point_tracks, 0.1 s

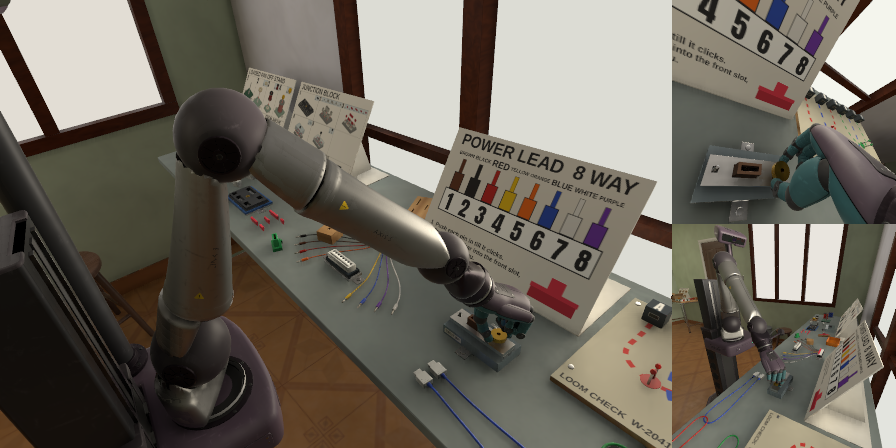R 287 193 749, 12 84 53, 98 -19 9, 11, tips 15 29 124, 15 65 126, 7 45 63, -10 43 56, -22 42 51. Base. Camera 650, -12 -84 -53
0: (503.8, 280.3, 0.686)
1: (489.3, 334.7, 0.748)
2: (505.9, 330.9, 0.750)
3: (0.015, 0.029, 0.124)
4: (0.015, 0.065, 0.126)
5: (0.007, 0.045, 0.063)
6: (-0.010, 0.043, 0.056)
7: (-0.022, 0.042, 0.051)
base: (0.000, 0.000, 0.000)

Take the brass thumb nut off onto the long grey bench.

0: (504.3, 280.6, 0.684)
1: (493.4, 335.1, 0.745)
2: (502.2, 330.5, 0.751)
3: (0.016, 0.040, 0.121)
4: (0.017, 0.051, 0.121)
6: (-0.011, 0.043, 0.055)
